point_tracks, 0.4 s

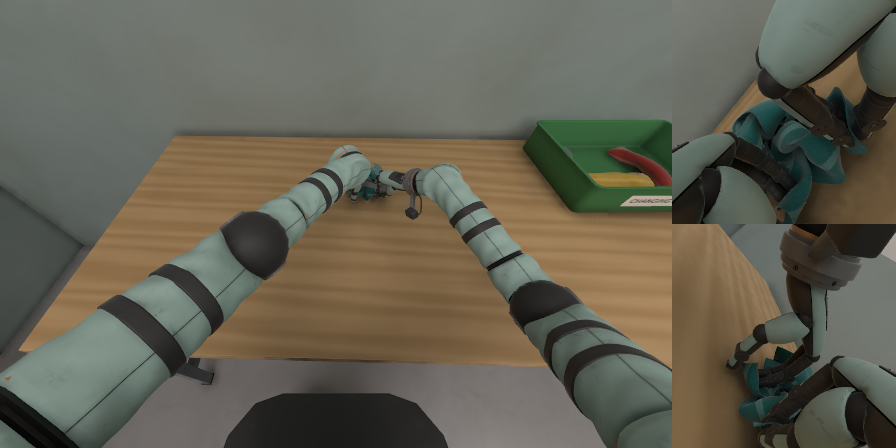R 124 -87 716, -15 34 93, -72 -68 13, 0, tips 14 33 105, 19 42 105, 2 38 106. L 53 -86 737, 0 62 79, -12 78 -61, 30, tips 13 -18 105, 18 -60 106, 3 -61 105. Base. Head 0 43. Camera 541, 0 -62 -79
0: (394.6, 169.2, 0.605)
1: (381.4, 194.4, 0.715)
2: (376.2, 189.7, 0.717)
3: (0.014, 0.033, 0.105)
4: (0.019, 0.042, 0.105)
5: (0.002, 0.038, 0.106)
10: (355.9, 159.7, 0.643)
11: (352.4, 199.5, 0.722)
12: (353.8, 187.5, 0.752)
13: (0.013, -0.018, 0.105)
14: (0.018, -0.060, 0.106)
15: (0.003, -0.061, 0.105)
base: (0.000, 0.000, 0.000)
head: (-0.001, 0.752)

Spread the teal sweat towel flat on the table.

0: (394.4, 169.2, 0.605)
1: (381.3, 194.4, 0.715)
2: (376.1, 189.7, 0.717)
3: (0.016, 0.061, 0.092)
4: (0.015, 0.025, 0.097)
5: (0.005, 0.029, 0.100)
10: (355.8, 160.2, 0.644)
11: (352.6, 198.5, 0.726)
12: (353.6, 189.1, 0.750)
13: (0.013, -0.025, 0.105)
14: (0.018, -0.054, 0.106)
15: (0.003, -0.056, 0.105)
